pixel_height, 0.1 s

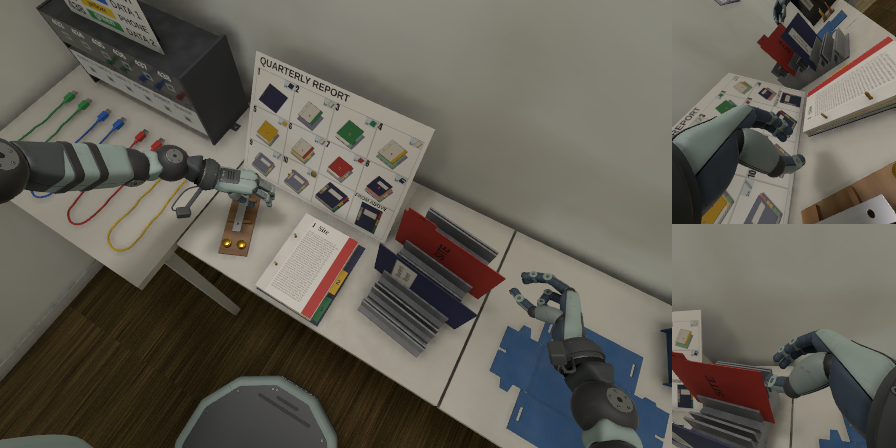R 299 615 166, -53 56 64, 73 -8 68, 18, tips 13 24 104, 20 55 105, 5 55 105, -8 34 55. L -186 743 397, 31 95 -1, -95 31 -1, 30, tips 12 -18 104, 20 -61 105, 5 -61 105, -9 -34 55. Base. Camera 841, -2 91 42, 100 2 0

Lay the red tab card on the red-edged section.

R512283216501499500501t500500500m500500500r500500500 L259201097500500500501t500500500i500500500m500500500r500500500 B500500500
